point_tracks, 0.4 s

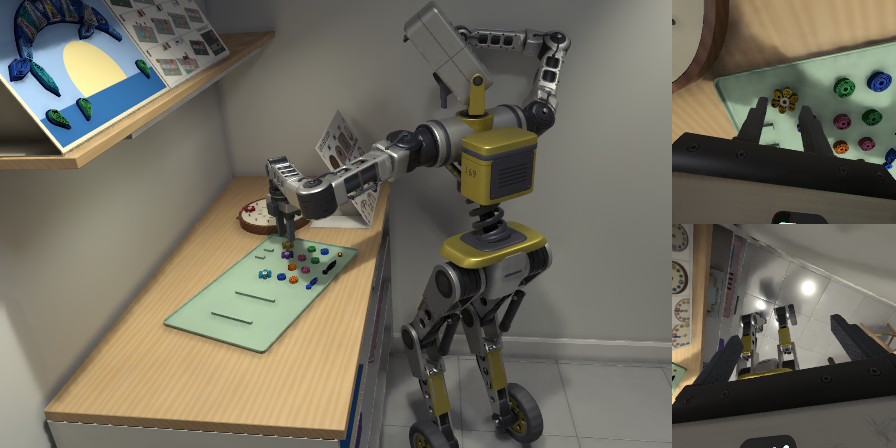R 407 -405 1953, 7 90 44, 90 -25 36, 110. L -145 32 1738, 7 90 44, 62 30 -72, 40. Base. Camera 823, -7 -90 -44
0: (459.1, 63.8, 1.900)
1: (441.8, 104.0, 1.929)
2: (474.3, 97.2, 1.976)
10: (281.1, 196.4, 1.685)
11: (291.3, 237.0, 1.716)
12: (279.9, 230.6, 1.759)
base: (0.000, 0.000, 0.000)

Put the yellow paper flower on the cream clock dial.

10: (282.2, 203.4, 1.694)
11: (292.3, 243.7, 1.725)
12: (281.0, 237.1, 1.768)
